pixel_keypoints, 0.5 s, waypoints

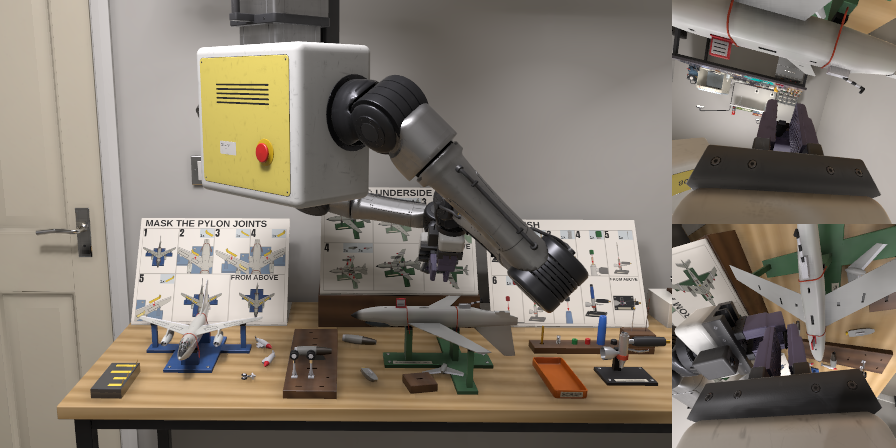R 250 88 1495, -1 79 62, -9 61 -79, 12. L 241 113 1529, -9 71 -69, 100 9 -4, 19. Base. Camera 643, 0 -98 -21

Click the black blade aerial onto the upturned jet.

R615497501608554498609563505 L601515500606572500598571500 B500500500
